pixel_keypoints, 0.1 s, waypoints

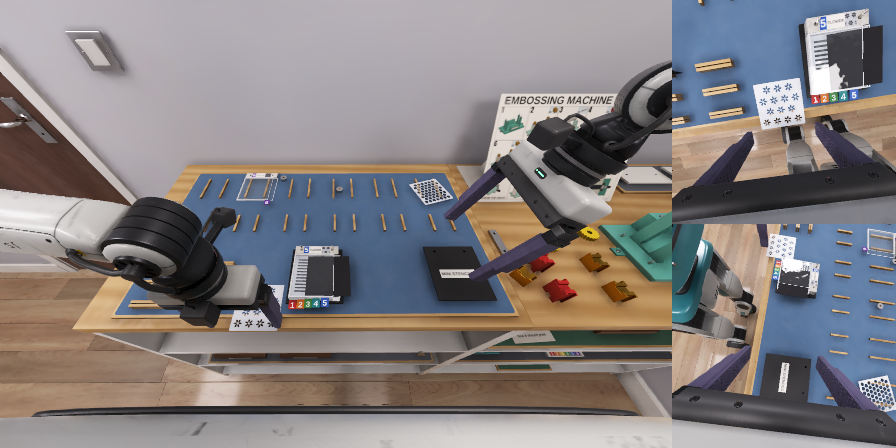R 232 31 403, -35 60 72, 0 -77 64, 120. L -170 177 416, 1 64 77, 100 0 -1, 112. Base. Head 0 50. Camera 1355, 0 -64 -77

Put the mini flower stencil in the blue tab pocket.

R693455498644578498615482499 L382603512443641510374641508 B500500500 E501500
